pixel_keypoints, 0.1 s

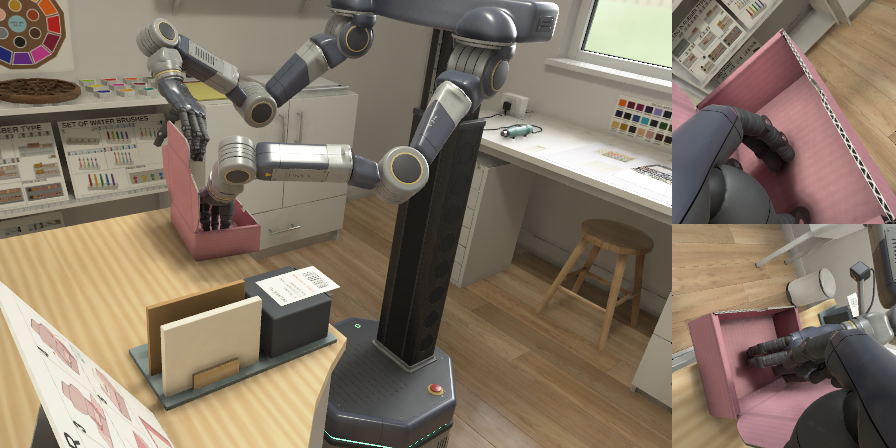R -338 -163 1203, -30 94 13, 89 33 -31, 92, tips 15 -6 125, 21 100 125, 4 101 125, -12 100 122, -28 99 105. L -249 24 1167, -14 90 42, 51 43 -75, 41, tips 15 -22 124, 24 -78 125, 6 -77 125, -10 -40 65, -21 -39 59. Base. Camera 1389, 10 -90 -43

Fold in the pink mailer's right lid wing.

R349304490311374486357398488t500500500i500500500m500500500r500500500 L384443502387533500376512504t499505501i500501500m500501500r500500500l500500500 B500500500
